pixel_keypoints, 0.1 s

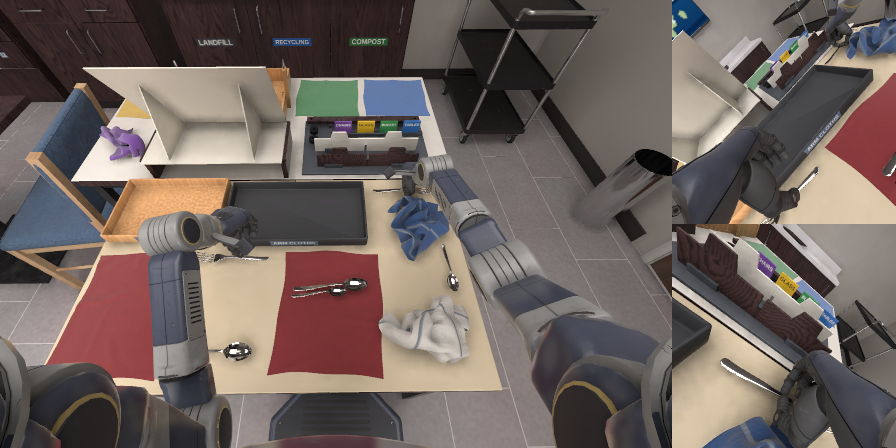R 218 -107 915, 0 55 83, 1 -83 55, 0, tips 18 36 106, 19 52 108, 7 44 66, -10 41 59, -22 41 53. L -212 44 685, 0 56 83, -25 80 -54, 41, tips 14 -19 124, 21 -75 125, 4 -75 125, -13 -75 122, -28 -77 110. Base. Head 0 56. Camera 706, 0 -56 -83

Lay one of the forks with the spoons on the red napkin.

R576405494568450495567443495t500505498i501496498m500500500r500501498l500500499 L394481500405541503414512497t500500500m500500500r500500500l500501500 B500500500
